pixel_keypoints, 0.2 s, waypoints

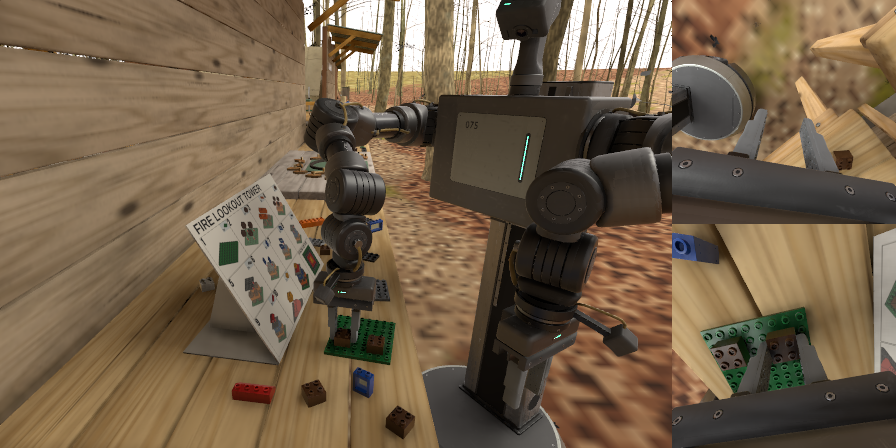R 15 215 721, -1 94 34, -97 -9 21, 31. L 265 235 519, -2 94 34, -87 16 -47, 41. Base. Camera 1237, 1 -94 -34

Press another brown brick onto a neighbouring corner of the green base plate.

R508582497512663502502661493 B500500500
